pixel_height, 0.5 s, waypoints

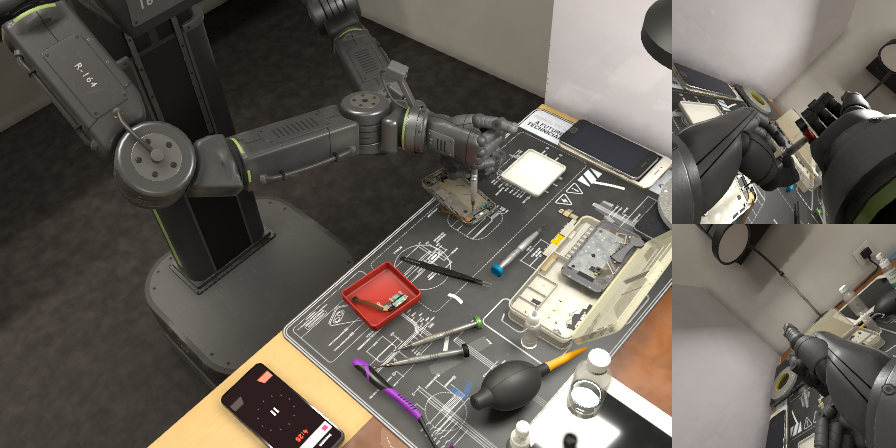R 171 602 684, 94 2 34, 34 0 -94, 0, tips 46 84 66, 19 39 47, 4 37 44, -10 35 39, -24 38 54. L 122 676 659, 10 0 -100, -100 0 -10, 7, tips 15 -25 91, 15 -53 92, 6 -36 62, -8 -34 56, -18 -33 50. Base. Camera 763, -8 75 66, 99 11 0

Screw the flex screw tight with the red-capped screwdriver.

R515119161500500498500t500500500i500501499m500502499r500501500l499500499 L477176086500500500498t500502500i501509500m500499500r500500500l500500500 B500500500
